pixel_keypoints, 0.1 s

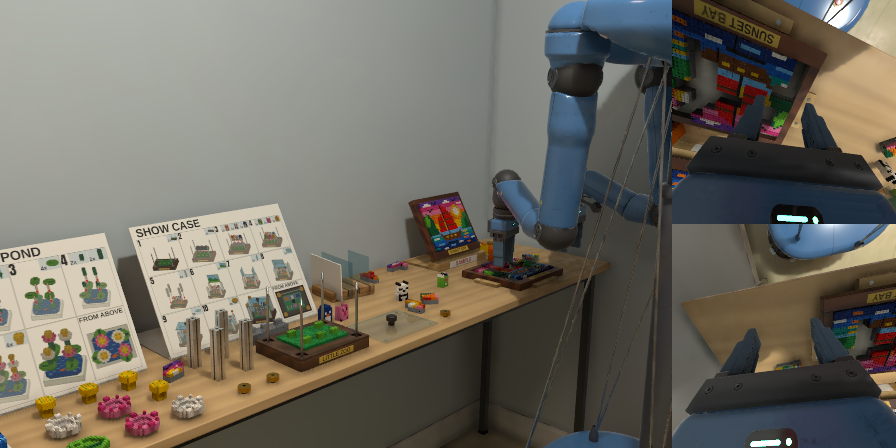R 710 65 2202, 0 98 21, -72 14 -68, 71. L 478 103 2065, 1 98 21, -59 17 -79, 53. Base. Camera 603, 0 -98 -21

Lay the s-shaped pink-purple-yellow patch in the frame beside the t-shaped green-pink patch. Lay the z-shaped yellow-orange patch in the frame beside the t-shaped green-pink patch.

R733473500 L654493480649560478655551482 B500500500
